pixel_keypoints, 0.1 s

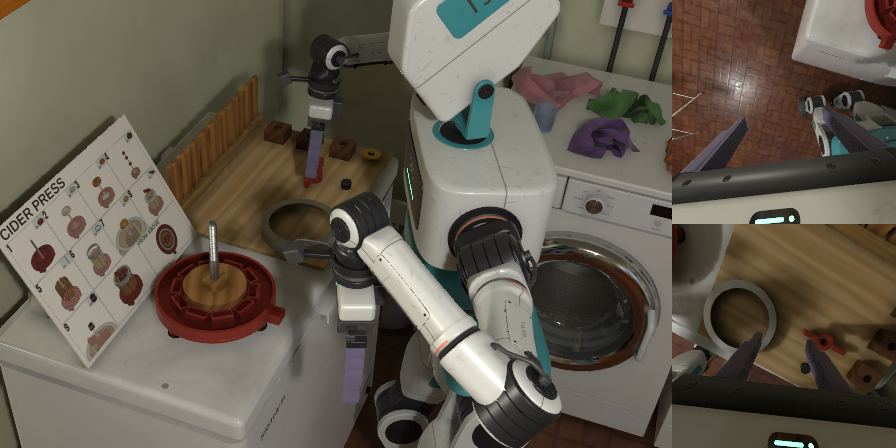R -52 -134 1995, -15 83 54, 2 -55 84, 74. L 18 198 1345, -5 78 62, -5 -62 78, 128. Base. Camera 1243, 5 -79 -62

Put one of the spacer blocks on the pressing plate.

R490319520481405522487374521 L516610500508646500514757500 B500500500
